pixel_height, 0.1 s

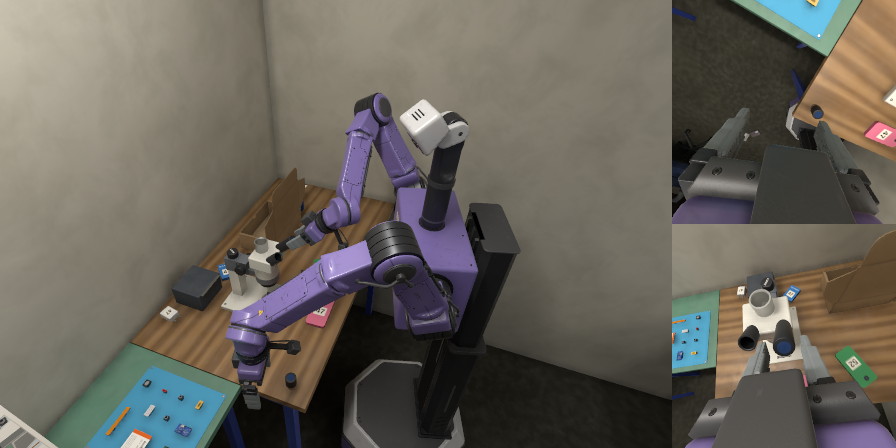R -105 779 879, -67 70 25, 35 0 94, 45. L -164 878 483, 0 100 0, 8 0 100, 94. Base. Camera 1084, 1 63 77, 100 -2 0

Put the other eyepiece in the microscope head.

R305227325494500484500 L273371172500510500461 B500500500
